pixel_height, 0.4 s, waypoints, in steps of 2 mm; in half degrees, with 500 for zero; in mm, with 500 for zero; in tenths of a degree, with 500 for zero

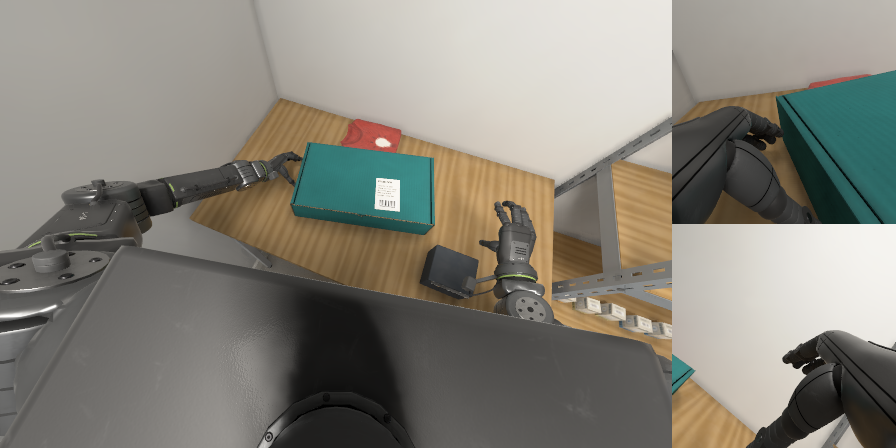R 360 474 210, 17 67 73, 15 -75 65, 81, tips 13 -11 103, 18 86 105, 3 90 105, -11 90 102, -24 88 86. L -136 636 483, 60 80 7, -12 17 -98, 81, tips 13 11 103, 17 -89 104, 4 -90 105, -10 -90 102, -24 -88 86. Base. Camera 1490, 0 91 41, 100 0 0

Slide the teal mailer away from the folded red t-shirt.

R491223508t500500500i500504498m500500500r500500500l500500500 L300172425500500500500t500500500i500500500m500500500r500500500l500500500 B500500500
